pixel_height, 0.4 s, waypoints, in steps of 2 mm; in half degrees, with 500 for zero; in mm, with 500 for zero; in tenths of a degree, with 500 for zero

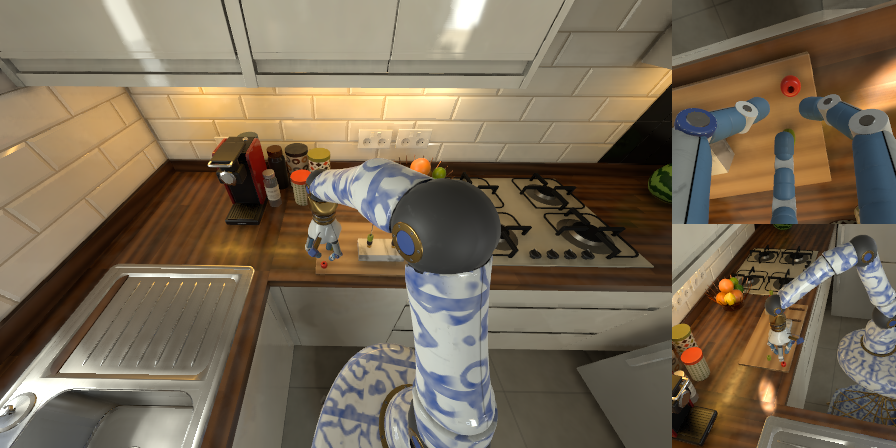R -29 556 412, 1 100 0, -69 1 72, 29, tips 0 -22 147, 20 12 147, -20 11 147. Base. Camera 1547, 0 72 69, 100 0 0

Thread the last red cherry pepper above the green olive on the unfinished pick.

R322254492501500501499t500501500i499499500m501499500 B500500500
